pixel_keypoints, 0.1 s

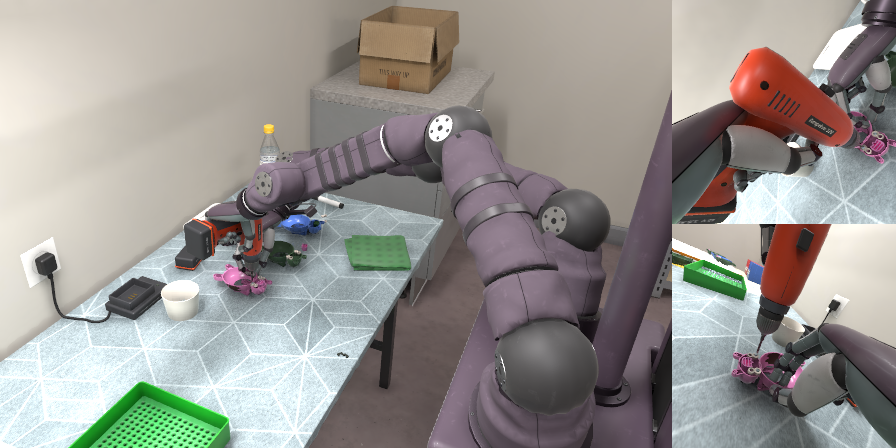R -199 114 1396, -15 98 12, -76 -4 -64, 0, tips 16 35 139, 24 49 140, 7 50 140, -9 36 58, -23 36 52. L -234 66 1230, -26 88 41, 73 45 -52, 0, tips 57 -43 128, 18 -23 84, 5 -25 73, -8 -21 68, -19 -20 78. Camera 1505, 2 -87 -50

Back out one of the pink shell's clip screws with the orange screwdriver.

R424498501422570501415570501t503524491i497488494m499486492r500500500l500500500 L401469499393547499387540499t515491489i500500497m499496496r499496497l501501493
